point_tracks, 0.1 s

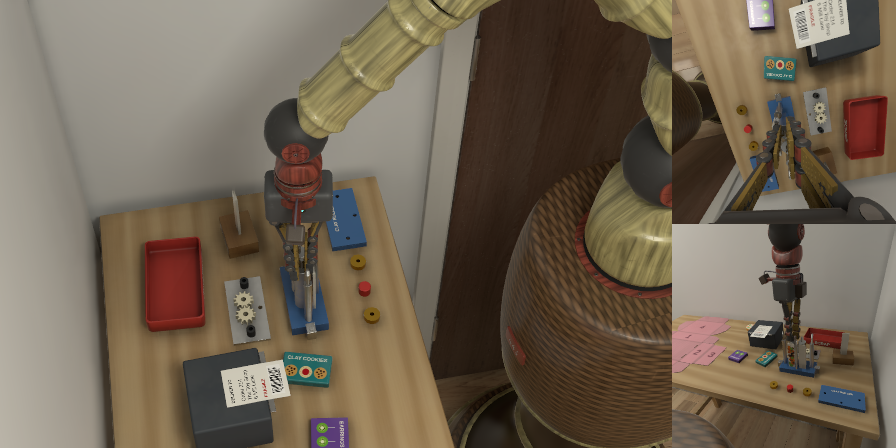R -51 55 1519, 0 62 78, -100 1 -1, 7. Camera 1359, 0 -62 -78
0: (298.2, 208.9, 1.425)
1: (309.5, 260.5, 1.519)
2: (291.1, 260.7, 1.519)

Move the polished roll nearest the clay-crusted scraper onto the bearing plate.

0: (297.9, 206.8, 1.422)
1: (307.0, 258.6, 1.516)
2: (293.4, 258.7, 1.516)
